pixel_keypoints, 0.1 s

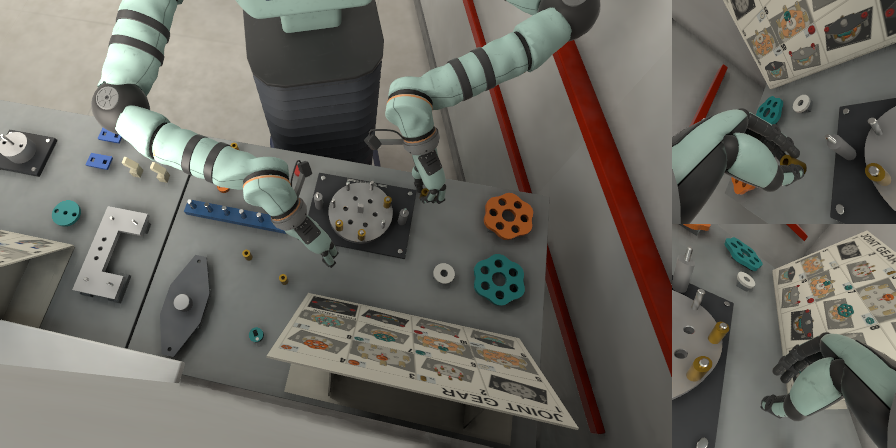R -29 51 897, 6 36 93, 68 67 -30, 25, tips 12 20 105, 19 58 106, 5 58 106. L 175 -61 912, 3 36 93, -56 -76 31, 8, tips 13 -28 104, 21 -47 105, 5 -50 105. Base. Camera 924, -3 -36 -93

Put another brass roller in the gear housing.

R453528497454543499470571497t500500500i500501500m500500500 L577417466566455469572467471t499494498i499501500m500504498 B500500500
